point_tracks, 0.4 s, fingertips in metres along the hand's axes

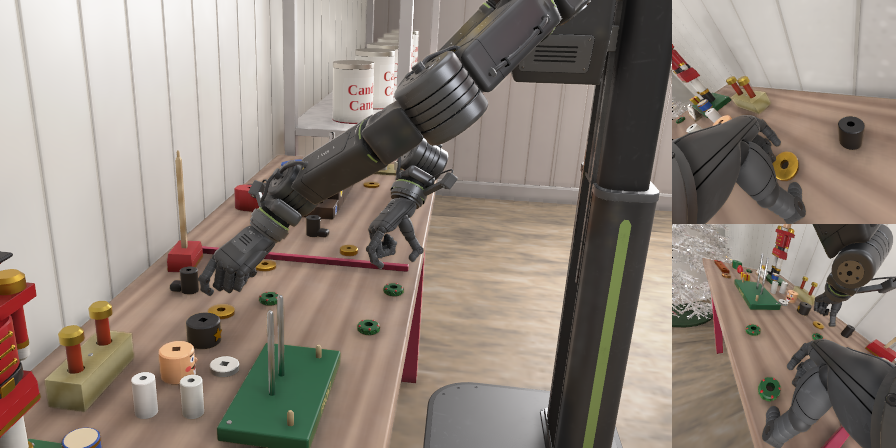R 106 71 1156, 16 99 3, -88 15 -44, 35, tips 13 7 93, 13 72 94, 5 37 62, -8 34 56, -18 33 50. L -179 104 1081, -25 81 53, 67 -25 69, 35, tips 13 -7 93, 12 -72 94, 5 -36 62, -8 -34 55, -18 -33 50. Base. Camera 507, 1 -94 -34
0: (385.3, 195.6, 1.153)
1: (409.3, 261.0, 1.168)
2: (382.5, 266.7, 1.144)
3 thumb: (0.013, 0.007, 0.093)
4 index: (0.013, 0.072, 0.094)
5 middle: (0.005, 0.037, 0.062)
6 ring: (-0.008, 0.034, 0.056)
7 little: (-0.018, 0.033, 0.050)
10: (237.2, 227.4, 1.017)
11: (237.8, 281.4, 1.100)
12: (211.0, 292.2, 1.062)
13 thumb: (0.013, -0.007, 0.093)
14 index: (0.012, -0.072, 0.094)
15 middle: (0.005, -0.036, 0.062)
16 ring: (-0.008, -0.034, 0.055)
17 little: (-0.018, -0.033, 0.050)
base: (0.000, 0.000, 0.000)

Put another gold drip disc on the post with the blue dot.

0: (382.5, 213.6, 1.144)
1: (406.8, 279.3, 1.159)
2: (380.0, 285.5, 1.134)
6 ring: (-0.008, 0.034, 0.055)
10: (234.3, 242.8, 1.008)
11: (233.8, 296.8, 1.090)
12: (207.3, 308.1, 1.051)
13 thumb: (0.013, -0.006, 0.094)
15 middle: (0.006, -0.036, 0.061)
16 ring: (-0.008, -0.034, 0.054)
17 little: (-0.018, -0.033, 0.049)
